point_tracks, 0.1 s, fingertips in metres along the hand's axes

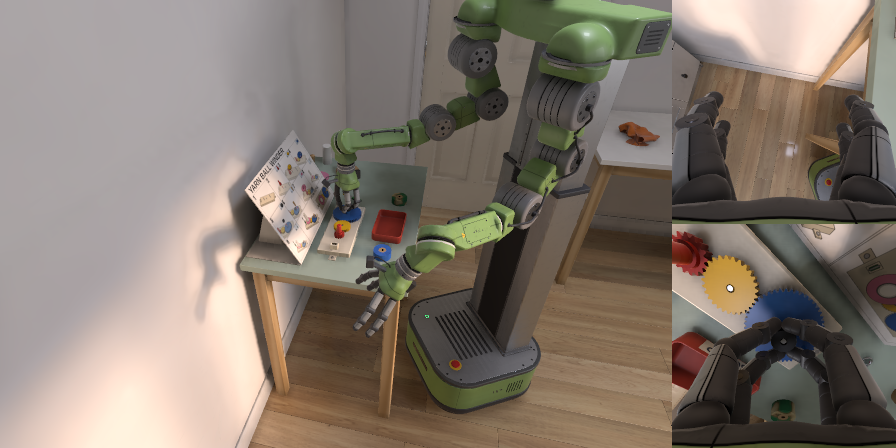R 39 -61 1490, 4 80 60, -49 -51 71, 0, tips 18 -10 147, 18 6 145, -18 10 147, -18 -6 145. L 70 199 1029, -57 63 53, 8 -60 80, 126, tips 18 74 147, 18 -74 147, -18 -74 147, -18 74 147. Base. Camera 902, -3 -80 -60
0: (345.4, 176.6, 1.418)
1: (347.5, 207.2, 1.483)
2: (344.6, 204.5, 1.497)
3 thumb: (0.018, -0.010, 0.147)
4 index: (0.018, 0.006, 0.145)
5 middle: (-0.018, 0.010, 0.147)
6 ring: (-0.018, -0.006, 0.145)
10: (395.2, 276.7, 0.965)
11: (364.4, 282.7, 1.087)
12: (362.8, 327.6, 0.971)
13 thumb: (0.018, 0.074, 0.147)
14 index: (0.018, -0.074, 0.147)
15 middle: (-0.018, -0.074, 0.147)
16 ring: (-0.018, 0.074, 0.147)
base: (0.000, 0.000, 0.000)

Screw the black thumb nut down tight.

0: (345.3, 176.5, 1.418)
1: (347.1, 207.2, 1.482)
2: (344.9, 204.2, 1.498)
3 thumb: (0.018, -0.008, 0.146)
4 index: (0.018, 0.010, 0.146)
5 middle: (-0.018, 0.008, 0.146)
6 ring: (-0.018, -0.010, 0.146)
10: (395.4, 276.7, 0.965)
11: (364.5, 282.7, 1.087)
12: (362.9, 327.7, 0.971)
15 middle: (-0.018, -0.073, 0.147)
